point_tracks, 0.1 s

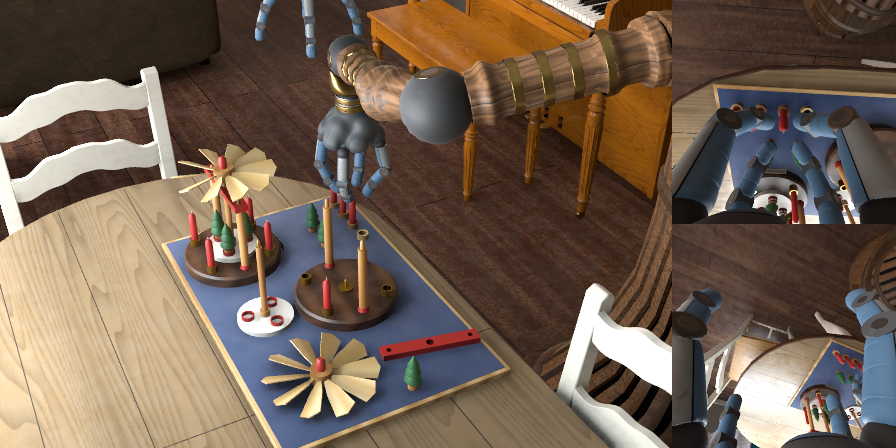R -60 -431 1969, 3 83 56, 7 56 -83, 195, tips 0 -110 179, 109 0 179, 0 109 179, -109 0 179. L 34 -76 1795, 3 83 56, 96 13 -24, 40, tips 0 30 179, 30 0 179, 0 -30 179, -30 0 179. Camera 1055, -3 -83 -56
0: (305.3, -23.5, 1.901)
1: (305.9, 12.1, 2.058)
2: (310.4, 48.5, 1.880)
3: (0.000, -0.110, 0.179)
4: (0.109, 0.000, 0.179)
5: (0.000, 0.109, 0.179)
6: (-0.109, 0.000, 0.179)
10: (350.3, 133.3, 1.728)
11: (366.0, 187.3, 1.788)
12: (337.4, 183.8, 1.803)
13: (0.000, 0.030, 0.179)
14: (0.030, 0.000, 0.179)
15: (0.000, -0.030, 0.179)
16: (-0.030, 0.000, 0.179)

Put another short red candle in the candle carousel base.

0: (305.3, -23.4, 1.902)
1: (305.9, 12.1, 2.058)
2: (310.3, 48.6, 1.880)
10: (350.2, 133.6, 1.729)
11: (365.6, 187.5, 1.789)
12: (337.6, 184.1, 1.803)
13: (0.000, 0.029, 0.179)
14: (0.029, 0.000, 0.179)
15: (0.000, -0.029, 0.179)
16: (-0.029, 0.000, 0.179)
